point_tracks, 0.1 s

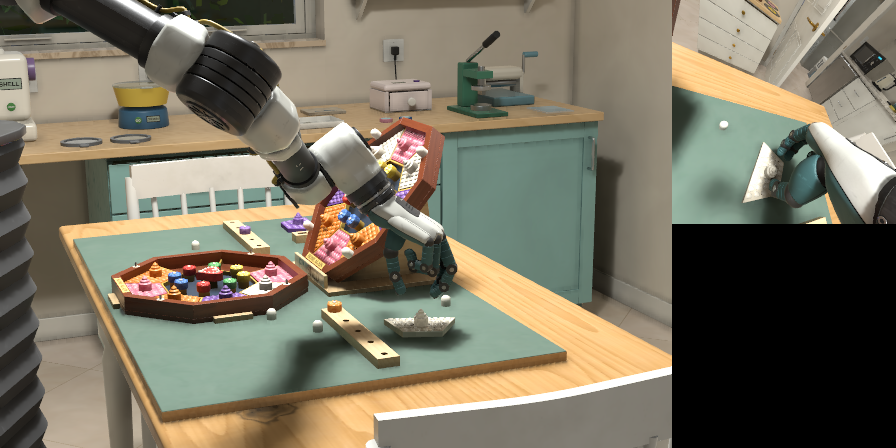R 118 90 1619, 2 97 24, 99 2 -15, 34, tips 15 22 125, 24 72 126, 7 72 126, -10 41 66, -22 39 59. Base. Camera 1331, -2 -97 -24
0: (416.7, 204.1, 1.590)
1: (397.9, 284.5, 1.623)
2: (435.6, 285.6, 1.614)
3: (0.015, 0.022, 0.125)
4: (0.024, 0.072, 0.126)
5: (0.007, 0.072, 0.126)
6: (-0.010, 0.041, 0.066)
7: (-0.022, 0.039, 0.059)
base: (0.000, 0.000, 0.000)

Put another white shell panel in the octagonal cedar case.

0: (420.4, 216.7, 1.588)
1: (401.7, 296.8, 1.622)
2: (439.4, 298.1, 1.612)
6: (-0.010, 0.041, 0.065)
7: (-0.021, 0.039, 0.059)
